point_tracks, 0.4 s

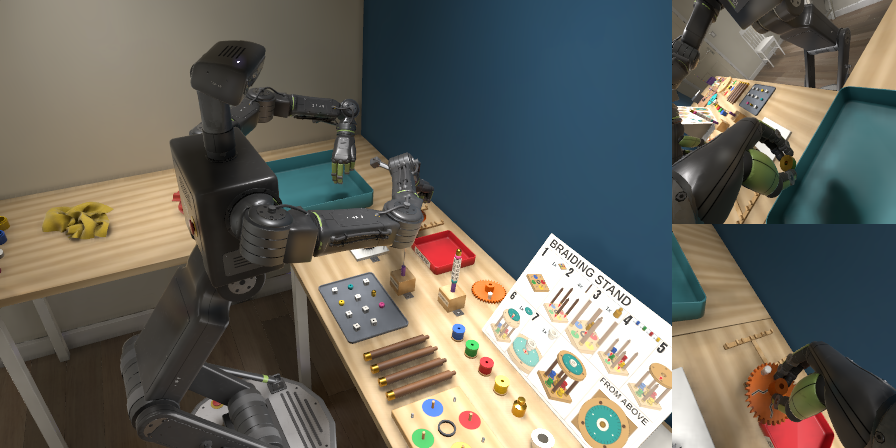R 233 -46 1599, 0 82 57, 62 -45 65, 14, tips 14 29 124, 25 59 126, 6 57 125, -10 43 56, -22 42 51. L 9 -152 1730, -1 83 56, 12 -55 82, 17, tips 15 -28 124, 24 -59 125, 6 -61 125, -10 -43 56, -22 -41 51. Base. Camera 983, -1 -82 -57
0: (414.3, 173.7, 1.531)
1: (408.1, 210.5, 1.588)
2: (413.9, 205.7, 1.610)
3: (0.014, 0.029, 0.124)
4: (0.025, 0.059, 0.126)
5: (0.006, 0.057, 0.125)
6: (-0.010, 0.043, 0.056)
7: (-0.022, 0.042, 0.051)
10: (338.0, 144.0, 1.662)
11: (338.3, 174.4, 1.745)
12: (337.0, 179.8, 1.714)
13: (0.015, -0.028, 0.124)
14: (0.024, -0.059, 0.125)
15: (0.006, -0.061, 0.125)
16: (-0.010, -0.043, 0.056)
17: (-0.022, -0.041, 0.051)
base: (0.000, 0.000, 0.000)

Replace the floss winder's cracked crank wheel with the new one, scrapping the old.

0: (441.1, 188.6, 1.489)
1: (435.0, 224.8, 1.551)
2: (438.3, 221.7, 1.564)
3: (0.017, 0.046, 0.119)
4: (0.022, 0.048, 0.122)
5: (0.005, 0.050, 0.122)
7: (-0.021, 0.042, 0.051)
10: (338.1, 144.0, 1.662)
11: (338.1, 175.5, 1.738)
12: (337.4, 178.7, 1.721)
13: (0.016, -0.040, 0.121)
14: (0.022, -0.052, 0.123)
15: (0.006, -0.057, 0.123)
16: (-0.011, -0.043, 0.055)
17: (-0.021, -0.041, 0.051)
